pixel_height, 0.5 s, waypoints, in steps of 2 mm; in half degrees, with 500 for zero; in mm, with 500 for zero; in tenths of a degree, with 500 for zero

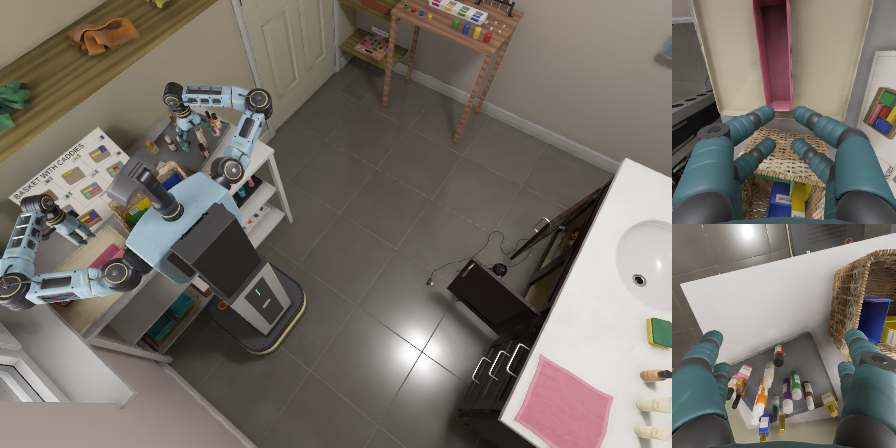R -604 1177 991, 4 100 -5, -74 0 -68, 112, tips 19 -66 131, 19 66 131, -19 66 131, -19 -66 131. L -995 1245 583, 10 99 -6, -77 11 63, 16, tips 19 16 131, 19 -17 131, -19 -16 131, -19 16 131. Base. Camera 2210, -3 90 44, 100 3 0

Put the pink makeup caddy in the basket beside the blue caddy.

R197137516500500500500t500500500i500500500m500500500r500500500 L076261448500492501501t500500500i500500500m500500500r500500500 B500500500
